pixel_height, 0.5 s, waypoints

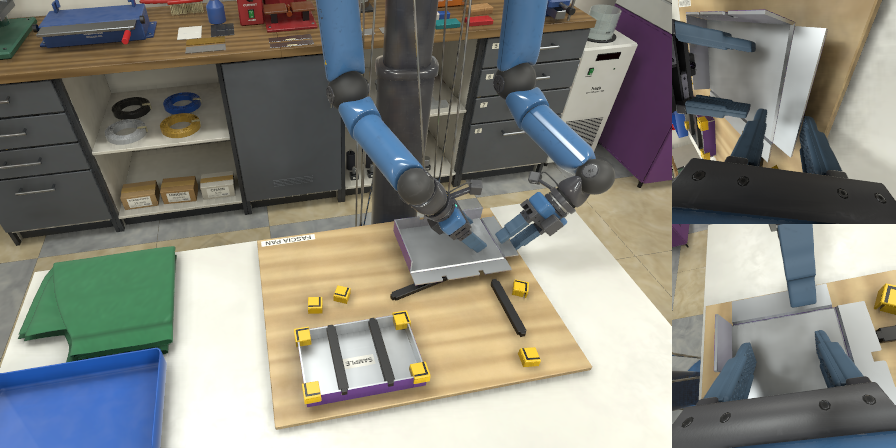R 301 783 810, 67 73 13, 19 0 -98, 70. L 382 790 795, -70 71 -13, 69 71 13, 40. Base. Camera 840, -1 68 74, 100 2 0

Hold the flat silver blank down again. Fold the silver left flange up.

R470237042500500502499 L507233074500500500500 B500500500
